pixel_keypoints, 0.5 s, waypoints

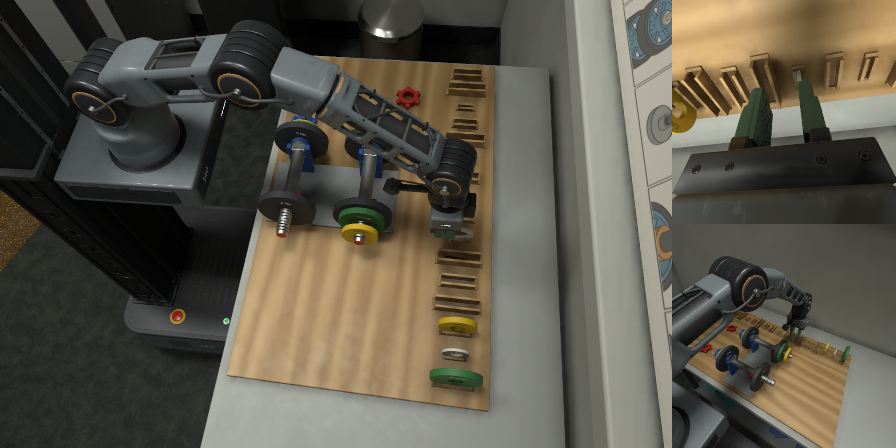R 205 0 998, 13 46 88, 14 -89 44, 29. Base. Camera 1006, -7 -46 -89

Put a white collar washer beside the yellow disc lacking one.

R626456543624520538624486537 B500500500
